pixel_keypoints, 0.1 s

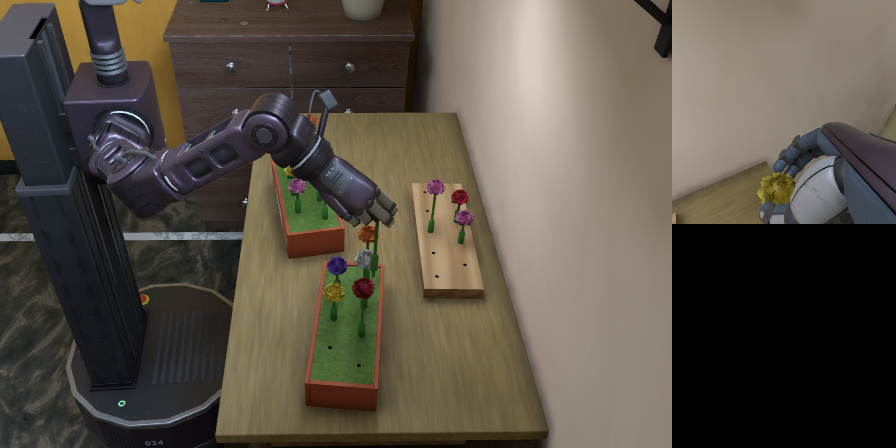R 59 -23 956, 42 39 82, 64 52 -57, 28, tips 13 20 104, 20 59 105, 5 62 105, -8 35 51, -18 33 47. Base. Camera 965, 0 -76 -65

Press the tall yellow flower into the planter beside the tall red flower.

R494477492522519488537537497t500503499i500499500m500498500r500500500l500500500 B500500500
